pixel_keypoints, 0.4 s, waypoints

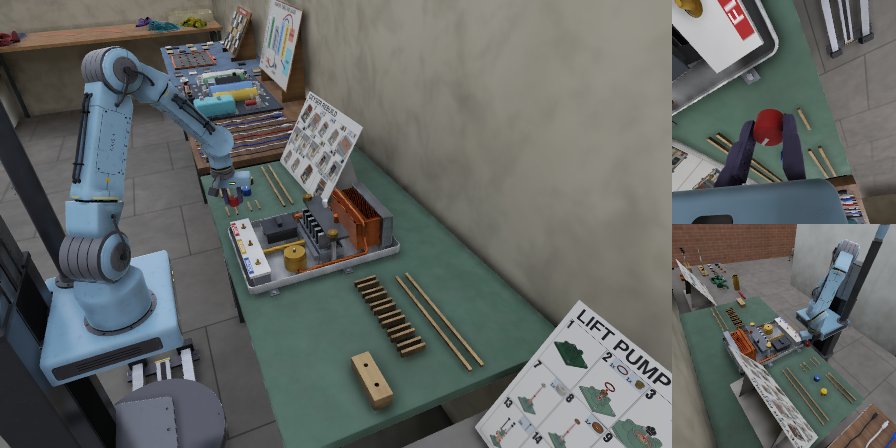R -333 -74 1326, 3 82 58, -99 10 -8, 30. Base. Camera 772, -3 -82 -57

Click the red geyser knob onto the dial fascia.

R392424437403479436396477444
